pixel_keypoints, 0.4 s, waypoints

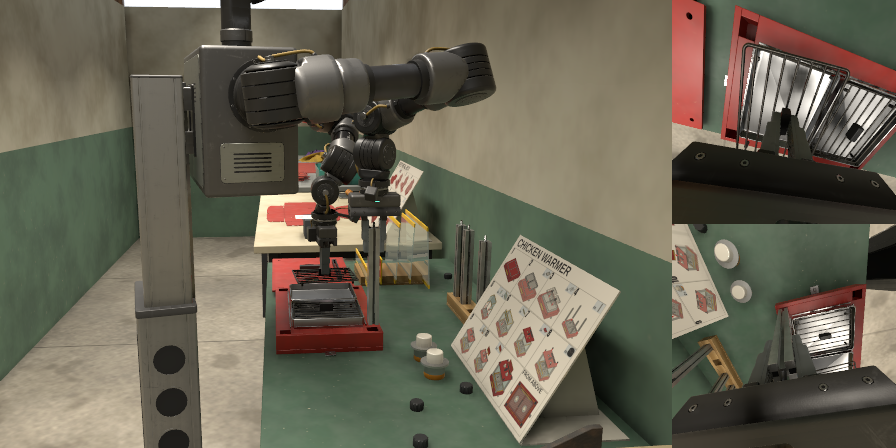R 84 51 1398, 0 98 20, -100 2 -9, 24. L -30 118 1640, 0 98 19, 19 19 -96, 11. Base. Camera 566, 0 -98 -20

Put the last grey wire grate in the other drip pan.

R537453500541532500532531501 L485508502486575505485573498 B500500500
